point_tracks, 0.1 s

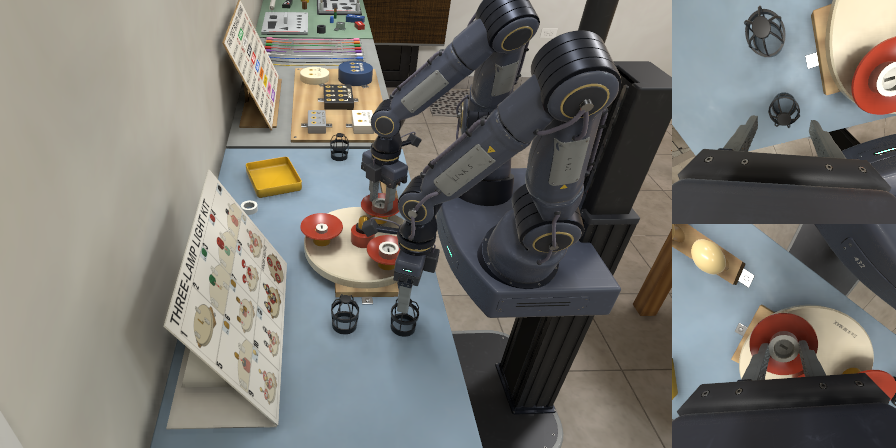R 111 -57 1316, -3 79 61, 63 48 -60, 42. L 143 134 1058, -2 79 61, 33 -57 75, 74. Base. Camera 854, 2 -79 -61
0: (384.1, 157.7, 1.243)
1: (371.6, 194.3, 1.335)
2: (388.9, 205.9, 1.298)
10: (414.1, 244.5, 0.985)
11: (412.5, 275.6, 1.094)
12: (401.5, 307.4, 1.023)
base: (0.000, 0.000, 0.000)

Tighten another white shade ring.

0: (384.0, 158.1, 1.242)
1: (377.2, 194.4, 1.336)
2: (383.5, 206.2, 1.297)
10: (414.2, 244.5, 0.985)
11: (412.5, 275.6, 1.094)
12: (401.6, 307.4, 1.023)
